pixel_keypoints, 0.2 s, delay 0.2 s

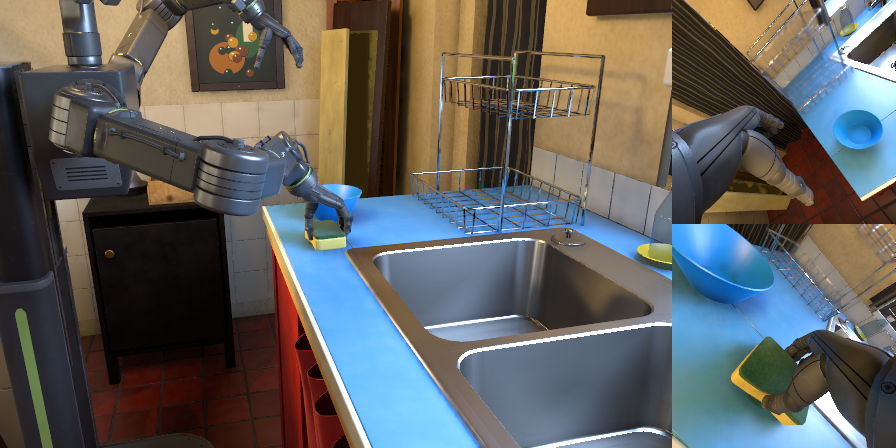R -19 18 1199, 2 95 32, 93 -14 35, 52, tips 13 7 104, 18 71 106, 3 71 105, -11 68 103, -23 68 92. L -135 -374 1355, 1 95 32, -97 9 -22, 81, tips 13 10 103, 18 -89 104, 3 -90 105, -11 -90 102, -24 -88 86. Camera 417, -1 -95 -32

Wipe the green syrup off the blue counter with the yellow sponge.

R488429501477516504502510499t499506500i500498500m500499500r500498500l500499500 L440180500
